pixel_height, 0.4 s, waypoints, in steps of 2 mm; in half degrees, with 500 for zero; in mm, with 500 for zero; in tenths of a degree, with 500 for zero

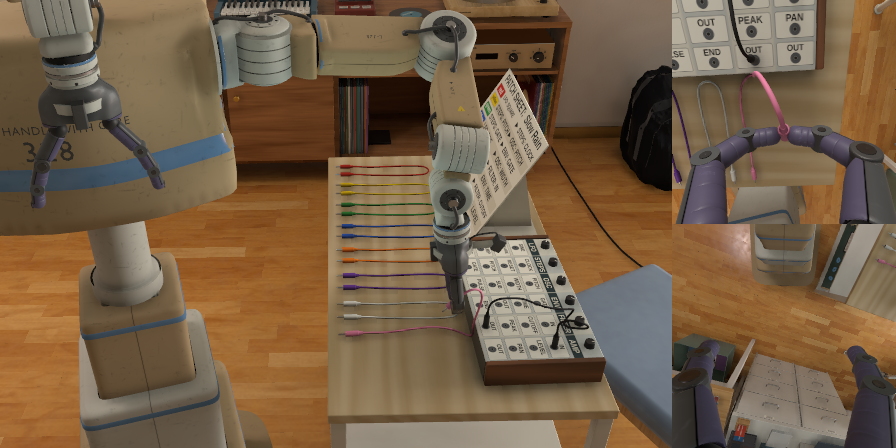R -309 493 806, 0 100 0, 96 0 28, 126, tips 0 -74 146, 0 74 147. L 191 852 991, 9 100 -1, 2 -1 -100, 5, tips 0 11 130, 0 -11 130. Base. Camera 1732, -1 57 82, 100 2 0

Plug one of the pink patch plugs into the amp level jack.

R098187620500500500500 L510302445502499449495t500481486i500528477 B500500500
